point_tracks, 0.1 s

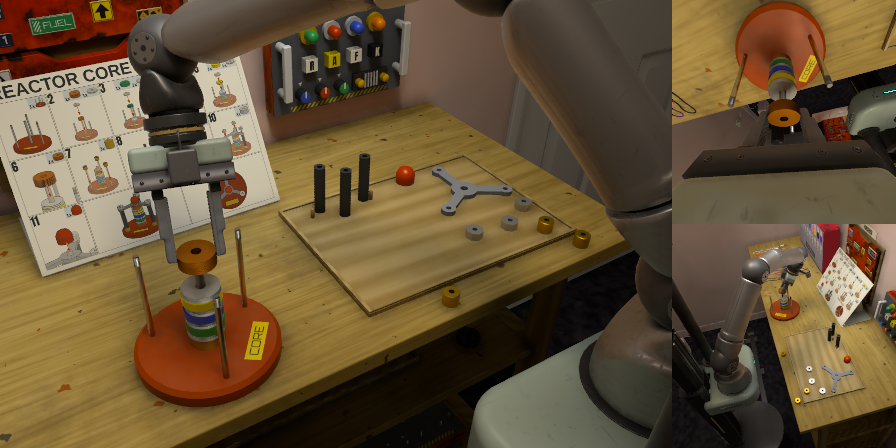R -162 28 747, 13 98 14, 96 -16 24, 44. Base. Camera 1479, 1 -82 -58
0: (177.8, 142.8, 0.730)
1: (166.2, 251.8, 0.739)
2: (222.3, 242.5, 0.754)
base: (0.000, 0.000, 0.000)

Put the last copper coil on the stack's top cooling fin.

0: (177.5, 144.6, 0.731)
1: (171.3, 252.5, 0.742)
2: (216.9, 244.9, 0.754)
